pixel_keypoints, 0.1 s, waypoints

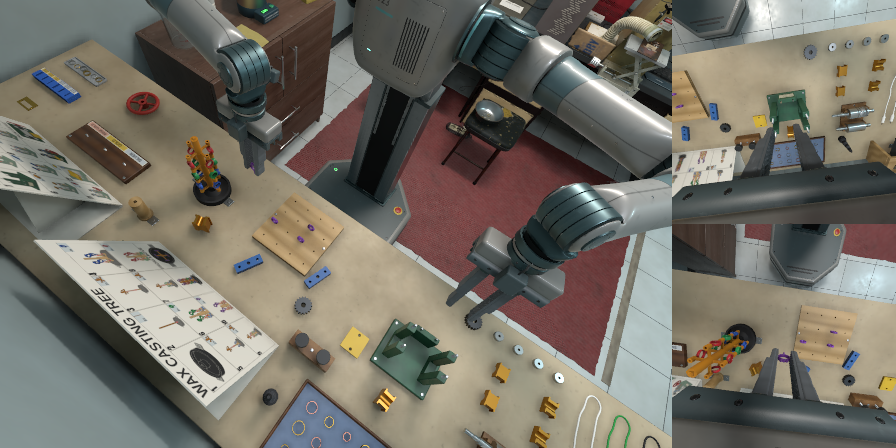R -192 -137 772, -15 49 86, 81 56 -18, 21. L 237 152 609, -27 62 74, 81 56 -18, 35. Base. Camera 1696, 12 -46 -88

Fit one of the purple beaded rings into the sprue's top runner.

R369291500376352498383358503 L667571500639634500613607500 B501500500
